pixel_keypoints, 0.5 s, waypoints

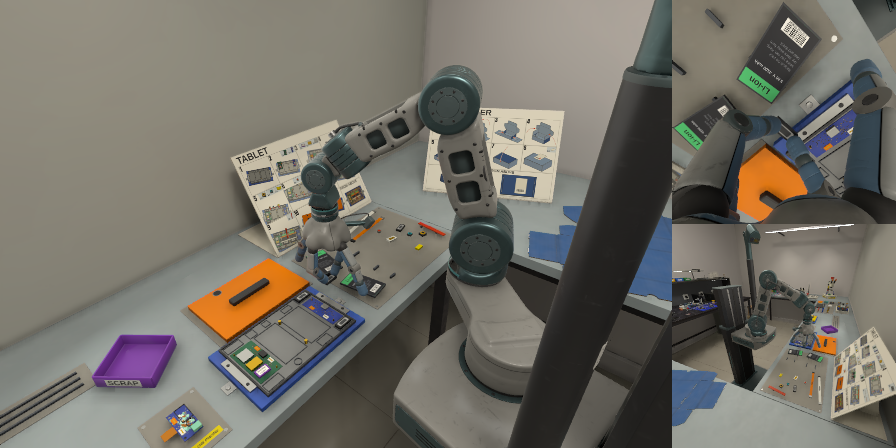R -17 118 955, 5 85 52, -66 42 -62, 16, tips 0 -18 158, 102 0 153, 0 17 158, -102 0 153. Base. Camera 1473, -4 -86 -52

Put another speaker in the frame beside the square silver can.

R413567368425630372418638380t500506497i500500500m500491496r500500500
